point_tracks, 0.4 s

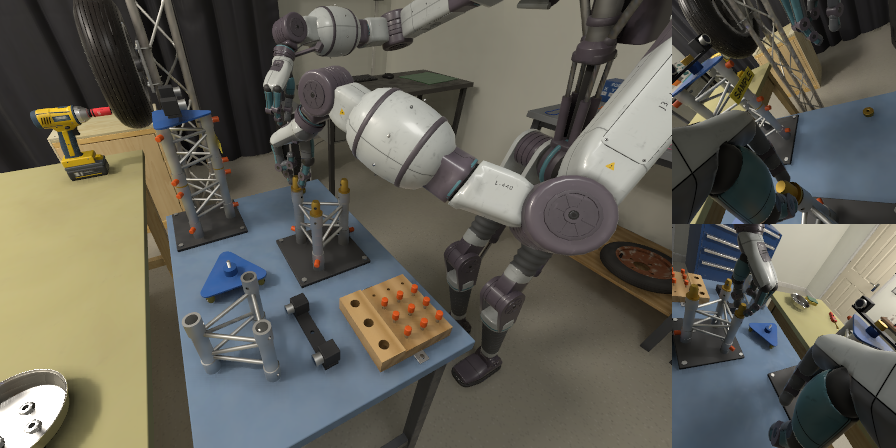R -165 -331 967, 0 80 60, -41 55 -73, 11, tips 21 36 154, 23 80 154, 9 54 93. L -101 -113 775, 1 82 57, 85 29 -44, 4, tips 21 -40 153, 24 -75 155, 9 -55 79. Base. Camera 1283, -1 -80 -60
0: (277.8, 75.1, 0.895)
1: (284.8, 115.5, 0.978)
2: (279.6, 118.4, 0.955)
3: (0.021, 0.036, 0.154)
4: (0.023, 0.080, 0.154)
5: (0.009, 0.054, 0.093)
10: (289.9, 130.2, 0.706)
11: (298.4, 178.9, 0.769)
12: (290.7, 176.7, 0.780)
13: (0.021, -0.040, 0.153)
14: (0.024, -0.075, 0.155)
15: (0.009, -0.055, 0.079)
base: (0.000, 0.000, 0.000)

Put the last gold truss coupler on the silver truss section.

0: (277.9, 75.1, 0.895)
1: (284.9, 115.4, 0.978)
2: (279.6, 118.4, 0.955)
3: (0.022, 0.036, 0.154)
10: (290.5, 132.4, 0.709)
11: (298.1, 180.5, 0.773)
12: (291.8, 178.6, 0.782)
13: (0.023, -0.052, 0.150)
14: (0.026, -0.063, 0.151)
15: (0.009, -0.056, 0.079)
